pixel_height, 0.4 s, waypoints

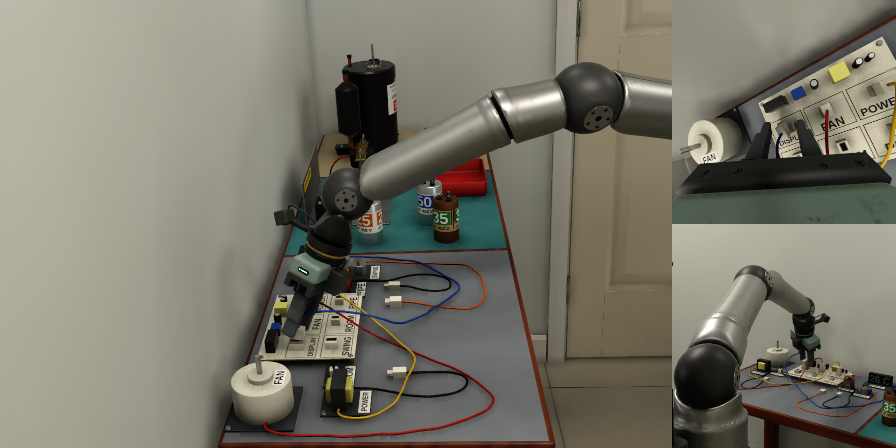R -113 649 1084, -42 90 -10, 40 28 87, 36. Camera 700, -3 41 91, 100 8 0

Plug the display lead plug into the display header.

R297327048541467526489
